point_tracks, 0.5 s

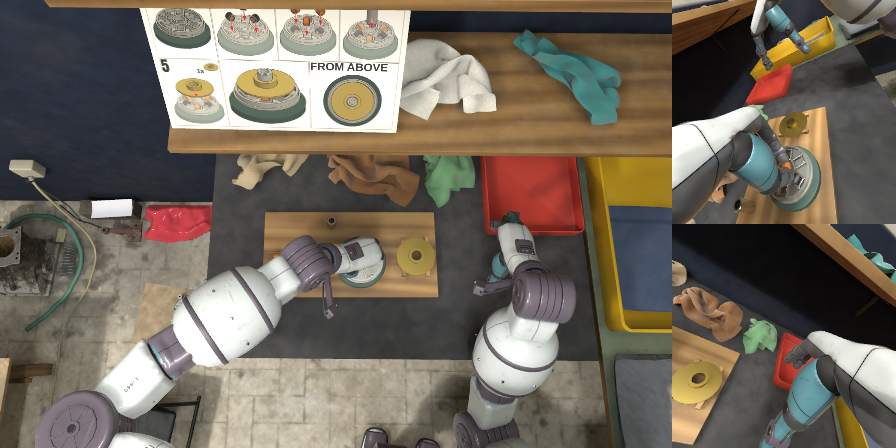R 353 67 1059, 0 26 97, 19 -95 25, 119, tips 21 -14 152, 30 130 154, 6 130 155. L 54 98 1123, -1 26 97, -88 46 -13, 0, tips 21 -44 153, 24 -73 155, 9 -56 79. Base. Camera 1209, 0 -26 -97
0: (514.0, 241.4, 0.943)
1: (490.9, 284.1, 1.042)
2: (497.5, 223.5, 1.077)
3: (0.021, -0.014, 0.152)
4: (0.030, 0.130, 0.154)
5: (0.006, 0.130, 0.155)
10: (360.9, 254.5, 1.007)
11: (354.1, 266.7, 1.121)
12: (361.7, 262.6, 1.124)
13: (0.021, -0.044, 0.153)
14: (0.024, -0.073, 0.155)
15: (0.009, -0.056, 0.079)
base: (0.000, 0.000, 0.000)

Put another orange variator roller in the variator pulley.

0: (513.8, 241.4, 0.944)
1: (490.7, 284.1, 1.042)
2: (497.4, 223.5, 1.077)
10: (371.6, 259.2, 1.020)
11: (364.5, 270.8, 1.134)
12: (371.4, 266.2, 1.137)
13: (0.022, -0.051, 0.150)
14: (0.025, -0.066, 0.152)
15: (0.009, -0.056, 0.078)
